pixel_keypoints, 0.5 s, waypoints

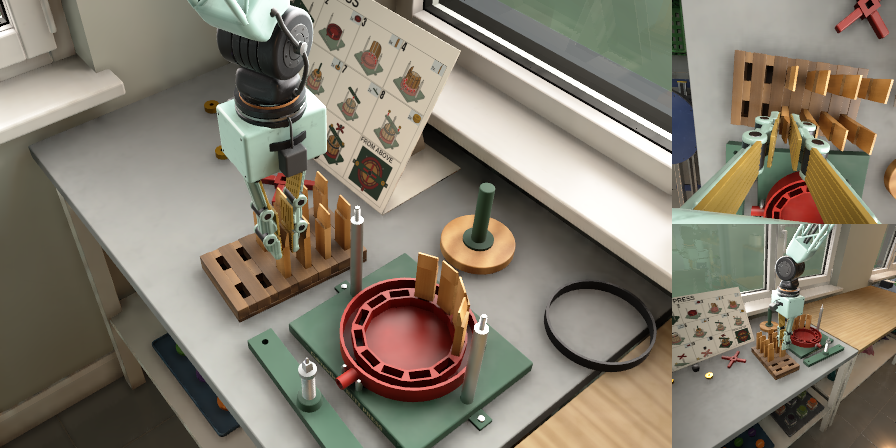R -81 21 1120, 0 71 70, 84 -38 38, 15. Base. Camera 906, -1 -71 -71

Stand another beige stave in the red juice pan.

R439414487439511490450503485 B500500500
